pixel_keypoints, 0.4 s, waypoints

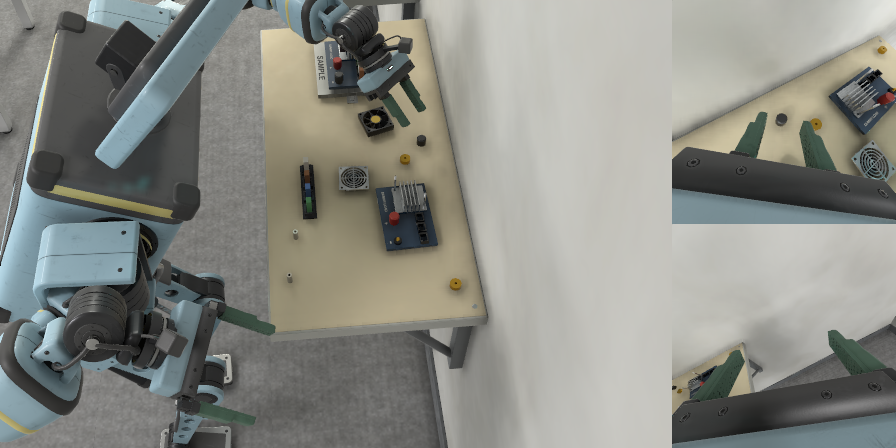R -104 190 1006, 87 35 35, -17 88 -45, 110. L 156 -228 1622, 57 77 29, -65 63 -42, 44. Base. Camera 1272, -3 -57 -82

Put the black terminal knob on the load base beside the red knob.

R329679499428649500406795500 L547278507571361508587337506 B500500500
